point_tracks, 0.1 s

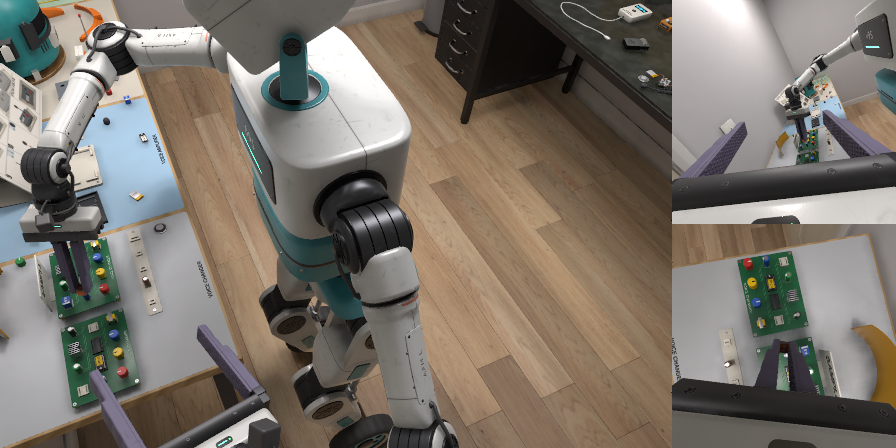R -504 121 1103, 0 85 52, -100 3 -6, 14. L -221 165 685, -65 -56 52, 73 -26 63, 128. Base. Camera 1814, 2 -62 -78
0: (64.4, 233.0, 1.041)
1: (88.5, 284.0, 1.104)
2: (70.8, 284.6, 1.102)
10: (205.8, 431.9, 0.622)
11: (207.0, 334.7, 0.731)
12: (93.4, 384.9, 0.638)
base: (0.000, 0.000, 0.000)

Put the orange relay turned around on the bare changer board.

0: (61.8, 245.8, 1.028)
1: (86.3, 295.8, 1.092)
2: (75.6, 297.6, 1.089)
10: (206.0, 431.6, 0.623)
11: (207.0, 334.5, 0.731)
12: (93.6, 384.9, 0.638)
